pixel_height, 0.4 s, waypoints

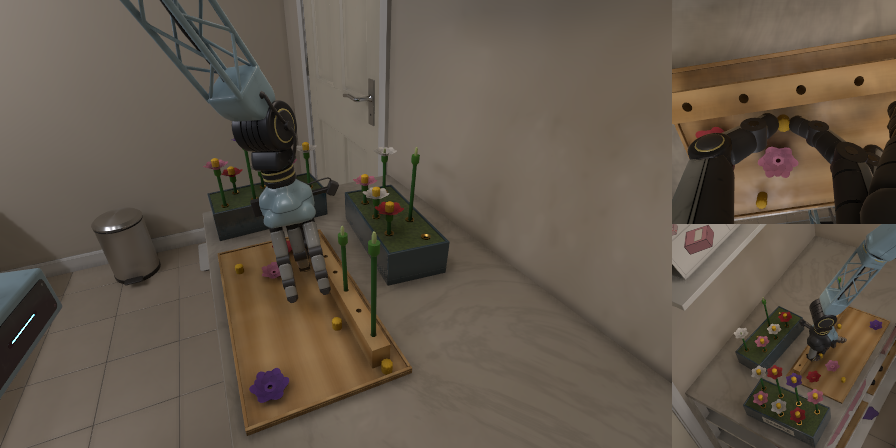R -89 437 603, 14 99 0, 16 -2 -99, 10, tips 0 -18 175, 30 116 164, 0 15 177, -30 111 169. Camera 479, -3 51 86, 100 5 0

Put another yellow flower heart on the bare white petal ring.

R295243071500493500490t500508497i500487508m500487495r500498501
